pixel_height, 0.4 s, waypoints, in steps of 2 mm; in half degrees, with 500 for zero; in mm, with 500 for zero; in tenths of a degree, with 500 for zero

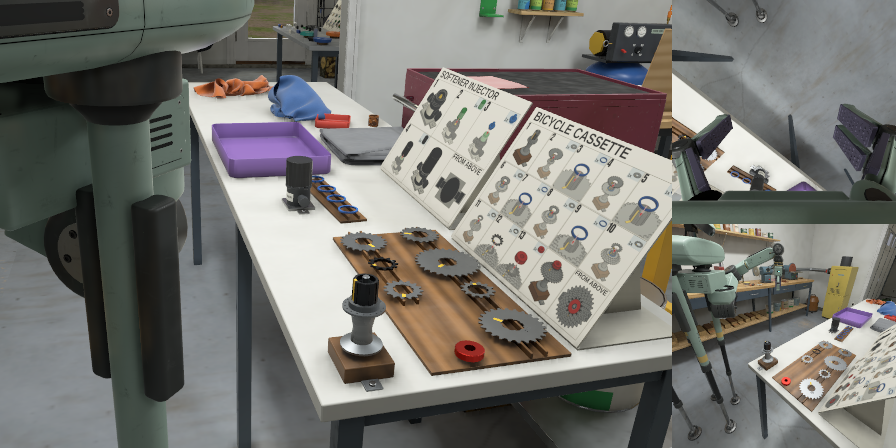R -367 238 1055, 0 100 0, -89 0 45, 120. Base. Camera 1322, 2 37 93, 100 -5 0

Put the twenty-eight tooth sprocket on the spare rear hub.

R094102542500500500501 B541571463
